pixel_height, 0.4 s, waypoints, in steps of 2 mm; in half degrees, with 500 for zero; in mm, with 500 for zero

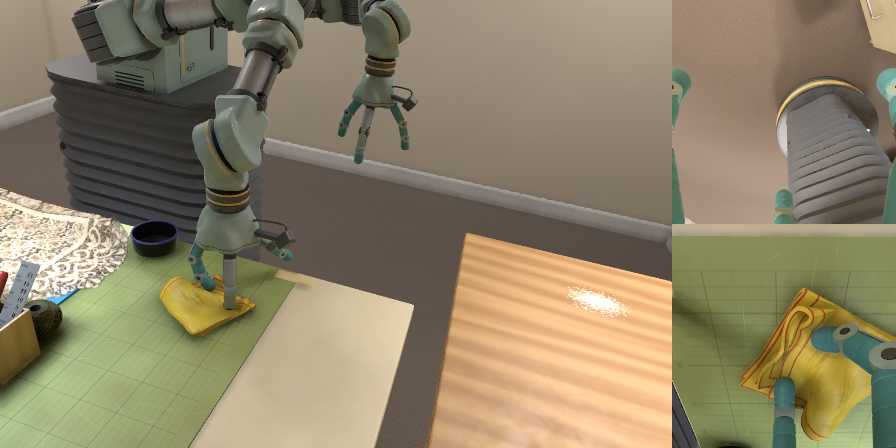R -115 504 635, 0 100 0, -73 0 -68, 102, tips 0 -114 126, 27 16 146, -26 16 145. L 111 396 1026, 0 100 0, -30 0 -96, 142, tips 0 82 147, 71 -41 147, -71 -41 147. Camera 1273, 5 50 86, 99 -10 0

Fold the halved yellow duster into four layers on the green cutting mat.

R230288384500506500505t500500500i503502501m496502502 L368143439500500500500
